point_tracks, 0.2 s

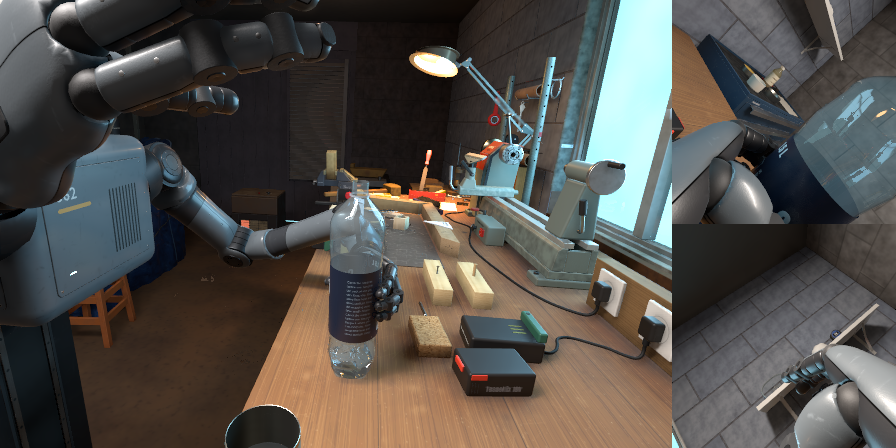R -52 -96 203, 82 -27 51, 48 -19 -86, 96, tips 17 -13 122, 29 106 124, 6 107 125, -18 107 121. L 32 105 609, -58 30 -76, -81 -23 54, 79, tips 15 -2 124, 28 -99 126, 6 -97 124, -17 -97 121. Camera 428, 4 -96 -27
0: (-53.5, 58.4, 0.142)
1: (219.4, 99.9, 0.253)
2: (276.7, -33.4, 0.154)
3: (0.017, -0.013, 0.122)
4: (0.029, 0.106, 0.124)
5: (0.006, 0.107, 0.125)
6: (-0.018, 0.107, 0.121)
10: (388.4, 259.7, 0.700)
11: (329.9, 277.5, 0.636)
12: (380.5, 296.9, 0.582)
13: (0.015, -0.002, 0.124)
14: (0.028, -0.099, 0.126)
15: (0.006, -0.097, 0.124)
16: (-0.017, -0.097, 0.121)

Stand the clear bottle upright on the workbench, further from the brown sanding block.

0: (-54.7, 57.7, 0.142)
1: (218.7, 99.5, 0.253)
2: (275.4, -34.2, 0.154)
10: (388.9, 262.3, 0.702)
11: (334.1, 281.0, 0.634)
12: (377.0, 297.8, 0.589)
13: (0.018, -0.030, 0.123)
14: (0.028, -0.088, 0.128)
15: (0.006, -0.087, 0.124)
16: (-0.017, -0.094, 0.121)
